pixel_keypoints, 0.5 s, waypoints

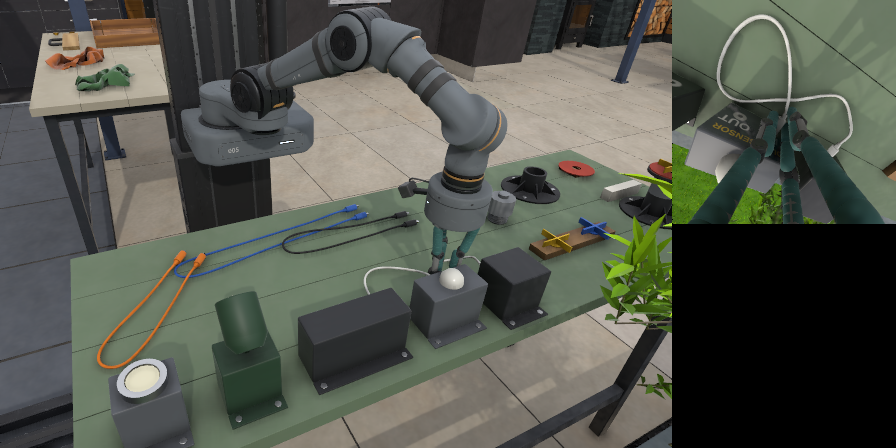R 191 100 836, -4 83 56, -17 -56 81, 17. Base. Camera 1391, 4 -83 -55

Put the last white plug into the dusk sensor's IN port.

R614499500605587507601576490 B500500500
